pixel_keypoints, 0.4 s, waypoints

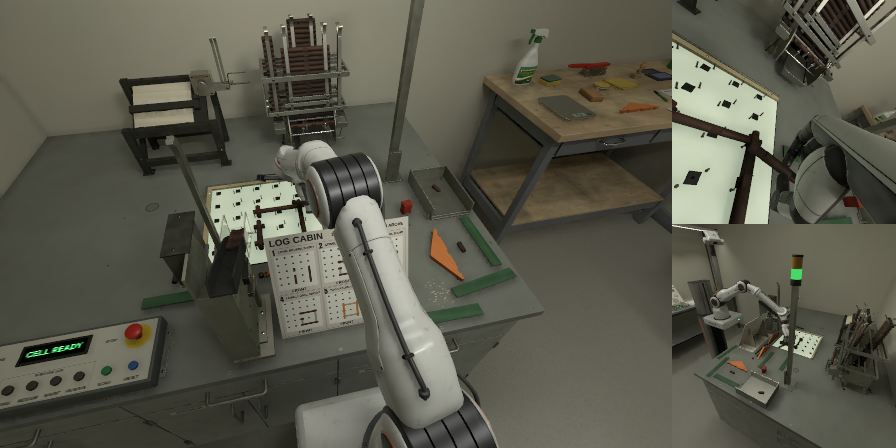R -76 -62 1118, 16 74 65, 21 -67 71, 3, tips 24 49 154, 26 82 156, 9 64 89, -14 60 80, -31 59 72. Base. Head -12 47. Camera 1641, 0 -68 -73

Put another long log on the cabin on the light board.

R438427510447468520447465513t500506497i501493497m500500500r500500500l501500500 B500500500 E501500
